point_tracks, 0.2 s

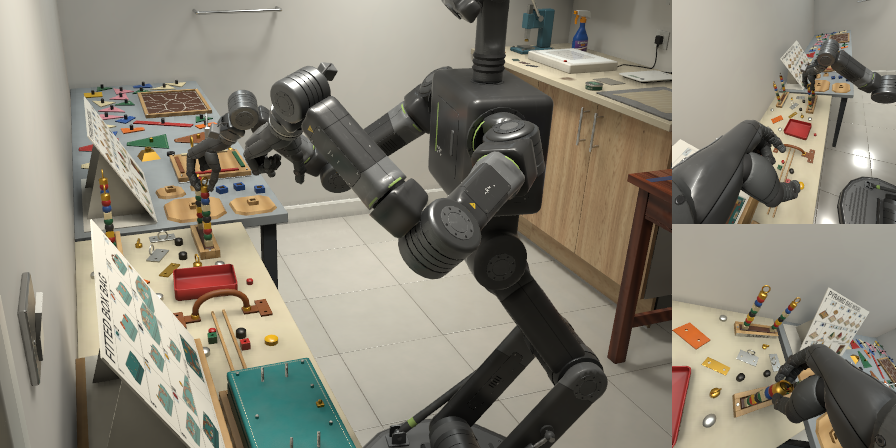R -317 -93 1783, -1 92 40, -93 -16 33, 14, tips 15 32 124, 24 61 125, 6 61 125, -10 41 57, -22 41 52. L -92 -90 1312, 22 71 66, 84 20 -50, 29, tips 15 -16 124, 15 -78 125, 6 -44 74, -10 -41 66, -22 -39 59. Base. Camera 826, 1 -91 -41
0: (201.0, 136.7, 1.736)
1: (210.1, 185.5, 1.778)
2: (197.7, 183.6, 1.789)
3: (0.015, 0.032, 0.124)
4: (0.024, 0.061, 0.125)
5: (0.006, 0.061, 0.125)
6: (-0.010, 0.041, 0.057)
7: (-0.022, 0.041, 0.052)
10: (264.3, 118.2, 1.232)
11: (294.8, 175.1, 1.300)
12: (272.4, 170.4, 1.324)
13: (0.015, -0.016, 0.124)
14: (0.015, -0.078, 0.125)
15: (0.006, -0.044, 0.074)
16: (-0.010, -0.041, 0.066)
17: (-0.022, -0.039, 0.059)
base: (0.000, 0.000, 0.000)

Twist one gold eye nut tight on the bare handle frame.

0: (200.5, 137.0, 1.733)
1: (206.0, 185.9, 1.775)
2: (201.3, 183.7, 1.789)
3: (0.017, 0.041, 0.121)
4: (0.023, 0.057, 0.124)
5: (0.006, 0.055, 0.123)
6: (-0.010, 0.042, 0.056)
7: (-0.022, 0.041, 0.051)
10: (264.3, 118.3, 1.232)
11: (294.8, 175.1, 1.300)
12: (272.3, 170.4, 1.324)
14: (0.015, -0.077, 0.125)
15: (0.006, -0.043, 0.074)
16: (-0.010, -0.041, 0.065)
17: (-0.021, -0.039, 0.059)
